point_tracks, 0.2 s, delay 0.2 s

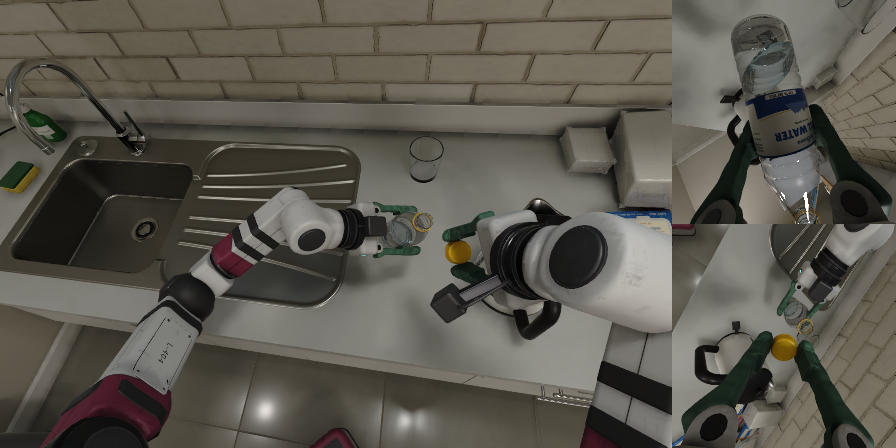R 159 36 441, -13 2 99, -24 -97 -1, 30. L 134 12 644, 86 3 50, -5 -99 14, 57. Camera 741, -12 -50 -86
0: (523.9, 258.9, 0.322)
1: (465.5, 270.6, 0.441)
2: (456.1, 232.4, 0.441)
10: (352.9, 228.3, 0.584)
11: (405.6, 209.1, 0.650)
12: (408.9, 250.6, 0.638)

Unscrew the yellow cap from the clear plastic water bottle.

0: (523.2, 261.8, 0.325)
1: (455.7, 267.6, 0.442)
2: (464.9, 239.1, 0.445)
10: (337.6, 209.8, 0.636)
11: (385.4, 190.7, 0.704)
12: (395.4, 225.7, 0.682)
